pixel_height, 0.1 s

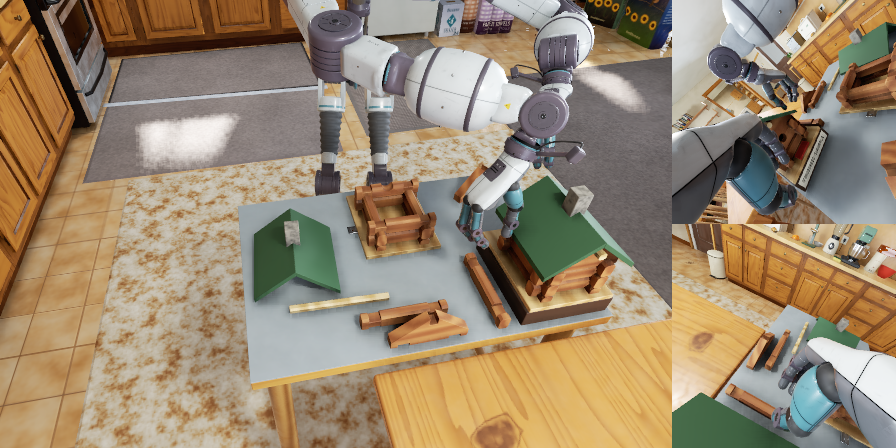R 324 661 654, 24 96 -12, -95 21 -23, 32, tips 21 32 153, 30 84 155, 6 84 155. L 501 650 907, 14 94 -31, 40 24 88, 36, tips 22 -30 153, 30 -86 154, 5 -86 154. Base. Camera 823, 0 69 72, 100 0 0

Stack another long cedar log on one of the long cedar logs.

R493236156499501500500t500499500i500501500m500500500 L541156173500500500501t500500500i500499500m500500500 B500500500
